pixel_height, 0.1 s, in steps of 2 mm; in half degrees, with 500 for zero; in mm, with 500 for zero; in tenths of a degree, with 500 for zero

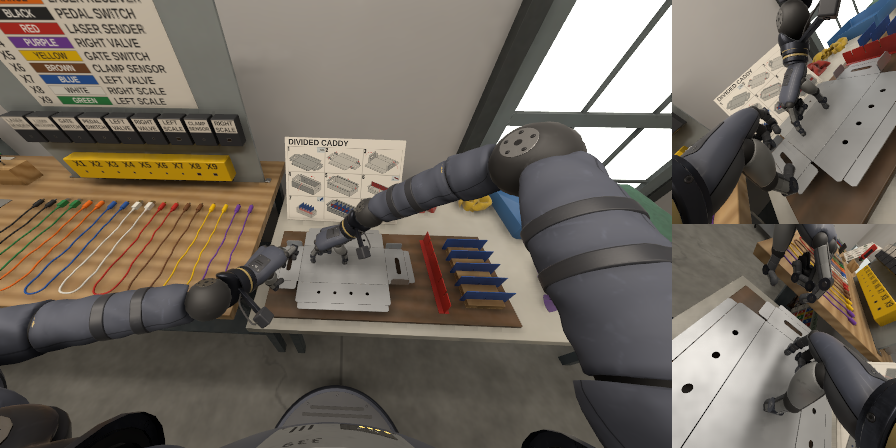R -23 576 381, -1 100 1, -100 -1 4, 55, tips 15 -1 124, 15 92 126, 6 45 63, -10 43 56, -22 42 51. L -125 522 317, 22 91 35, -46 41 -79, 33, tips 15 -13 109, 15 -80 110, 6 -44 74, -10 -40 66, -21 -39 59. Base. Camera 1393, 0 73 68, 100 0 0

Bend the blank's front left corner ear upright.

R328263400499500499485t499515501i500490501m500500500r500500500l501499501 L290277417507503497499t500500500i500500500m500500500r500500500l500500499
